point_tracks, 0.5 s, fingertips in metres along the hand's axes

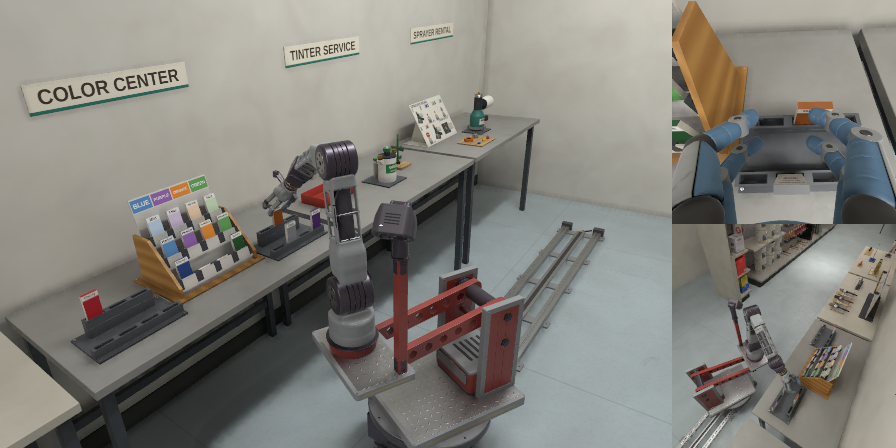R -245 -68 1969, -48 53 70, 63 -35 70, 55, tips 18 -35 146, 18 36 146, -18 35 147, -18 -34 147. Base. Camera 903, -6 -91 -41
0: (286.2, 188.7, 1.885)
1: (267.2, 209.1, 1.943)
2: (280.5, 203.1, 1.995)
3 thumb: (0.018, -0.035, 0.146)
4 index: (0.018, 0.036, 0.146)
5 middle: (-0.018, 0.035, 0.147)
6 ring: (-0.018, -0.034, 0.147)
base: (0.000, 0.000, 0.000)

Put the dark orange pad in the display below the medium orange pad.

0: (292.7, 188.1, 1.926)
1: (273.3, 207.3, 1.984)
2: (286.1, 201.4, 2.036)
3 thumb: (0.018, -0.036, 0.146)
5 middle: (-0.018, 0.034, 0.146)
6 ring: (-0.018, -0.034, 0.146)
